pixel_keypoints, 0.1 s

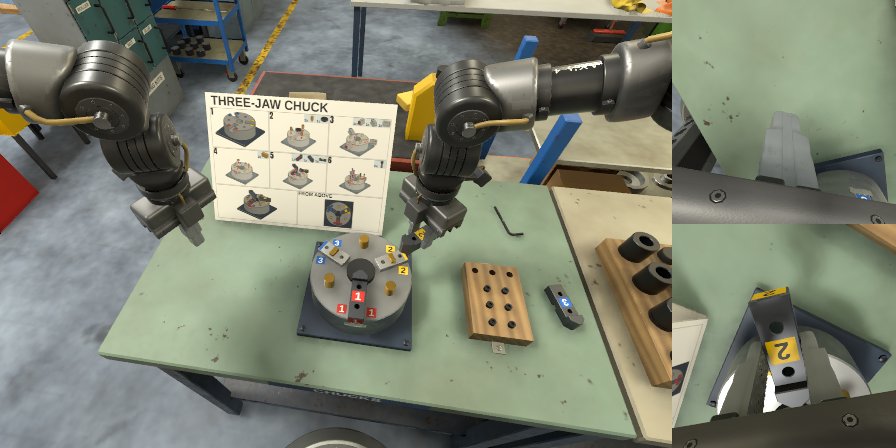R 164 22 639, 0 62 79, 52 67 -53, 28. L -252 24 592, 0 62 78, 62 -62 49, 0. Base. Camera 651, 0 -62 -78

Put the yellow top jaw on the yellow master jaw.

R575465473561522467567533488 L334449500364514500355524500 B500500500
